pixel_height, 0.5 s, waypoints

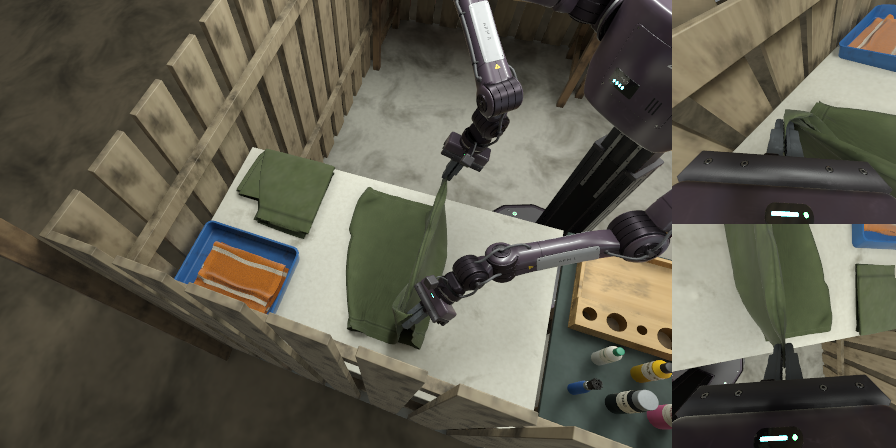R 217 968 629, -34 94 -8, -88 -28 37, 4. L 82 1059 249, -71 57 -41, -30 28 91, 2. Base. Camera 1211, -8 89 45, 100 9 0

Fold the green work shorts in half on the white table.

R441174230501500496502 L402321144504496506498 B500500500
